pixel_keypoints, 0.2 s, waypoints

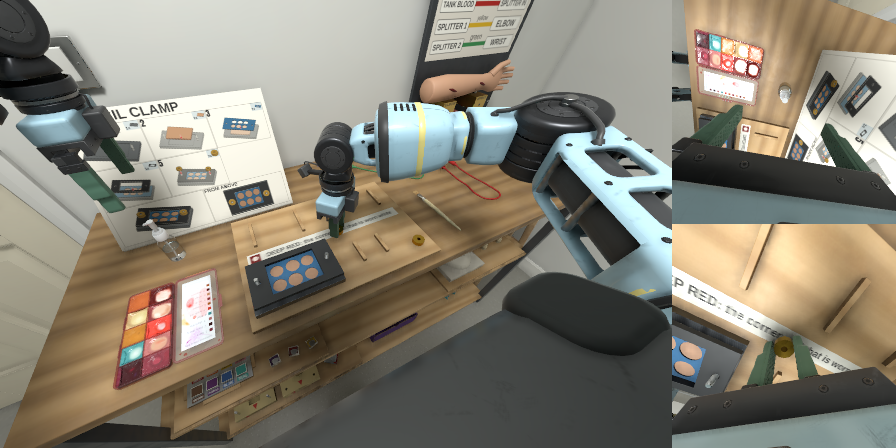R 3 9 550, 1 69 72, 37 -67 64, 26. L -366 -68 379, 0 70 71, -44 -64 63, 110. Base. Head -24 46. Camera 433, 0 -69 -72

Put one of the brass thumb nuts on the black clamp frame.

R500433469498503481503489469 L222325499290411499277472499 E500500
